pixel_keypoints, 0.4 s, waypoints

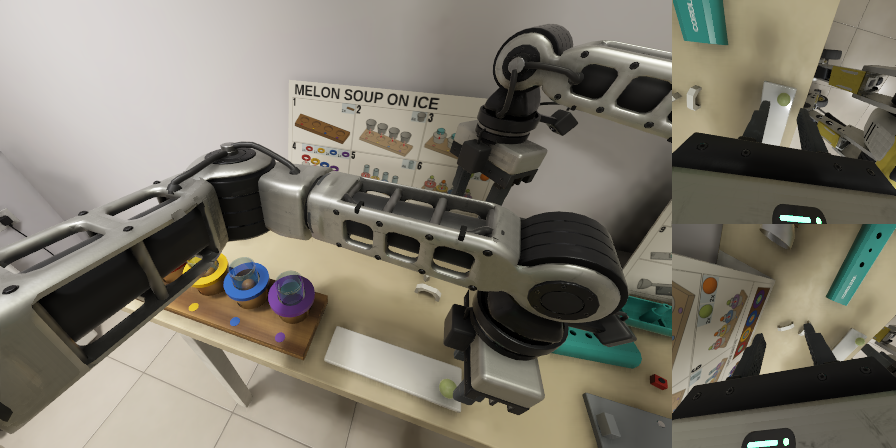R 222 -31 440, 1 74 67, 35 62 -70, 54. L 159 185 330, 0 74 67, -33 63 -70, 39. Base. Head 10 42. Camera 435, 0 -74 -67

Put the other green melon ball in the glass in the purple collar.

R662366501 L643683631 B500500500
